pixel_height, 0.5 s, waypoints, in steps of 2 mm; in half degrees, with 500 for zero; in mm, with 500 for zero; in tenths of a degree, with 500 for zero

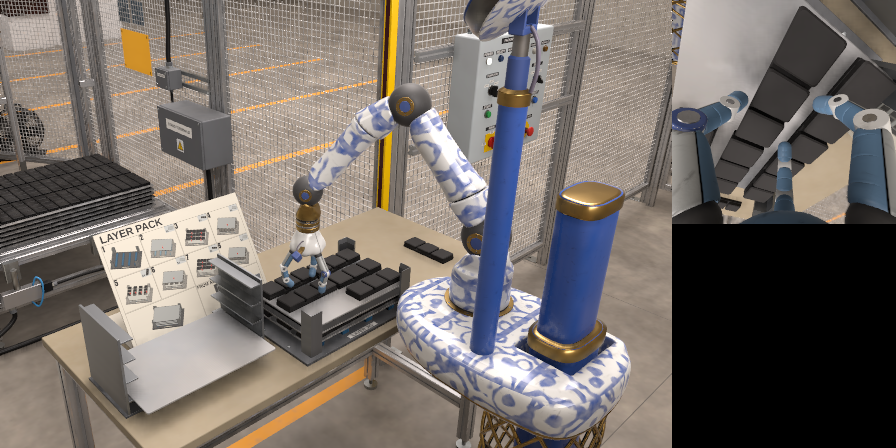R -62 870 1501, -1 100 0, -71 -1 70, 75, tips 0 -51 147, 37 22 146, -37 22 146. Base. Camera 1773, 1 43 90, 100 -1 0

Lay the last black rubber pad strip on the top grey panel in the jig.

R333251474501468500503t500504499i504501501m496502501 B500500500
